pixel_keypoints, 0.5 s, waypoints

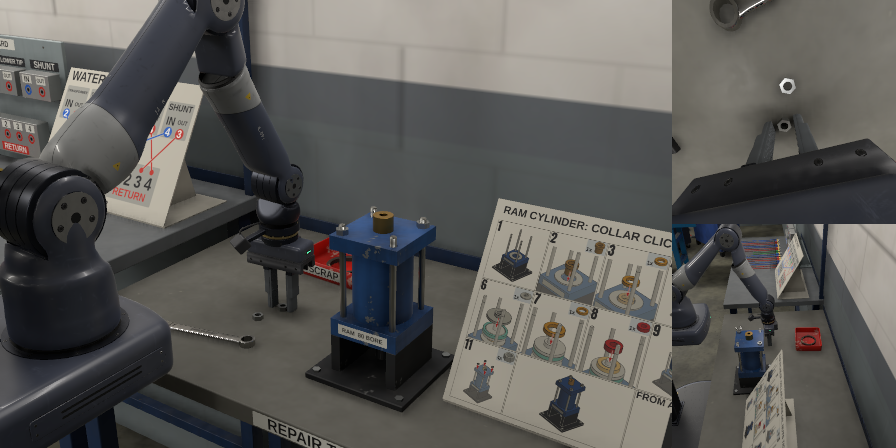R -94 137 1442, 1 93 37, -87 -17 47, 29. Base. Camera 665, -2 -93 -36

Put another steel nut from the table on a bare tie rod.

R443521501454618503439612497 B500500500
